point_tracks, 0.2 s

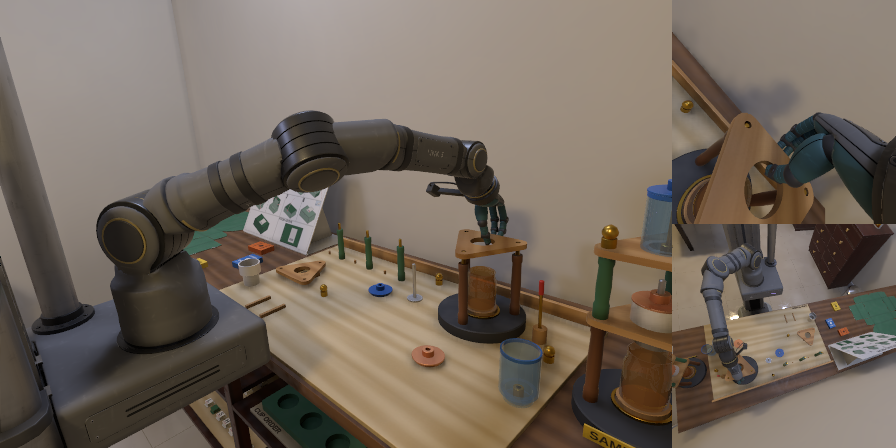R 322 26 855, 17 94 31, 71 -33 62, 21, tips 13 21 104, 17 55 105, 4 54 105. Base. Camera 492, -8 -95 -30
0: (487.5, 179.1, 0.819)
1: (486.2, 238.8, 0.843)
2: (495.6, 232.0, 0.868)
3: (0.013, 0.021, 0.104)
4: (0.017, 0.055, 0.105)
5: (0.004, 0.054, 0.105)
base: (0.000, 0.000, 0.000)

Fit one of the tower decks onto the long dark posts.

0: (487.5, 180.3, 0.820)
1: (487.9, 238.6, 0.848)
2: (493.9, 234.3, 0.864)
3: (0.014, 0.034, 0.101)
4: (0.017, 0.046, 0.103)
5: (0.003, 0.050, 0.103)
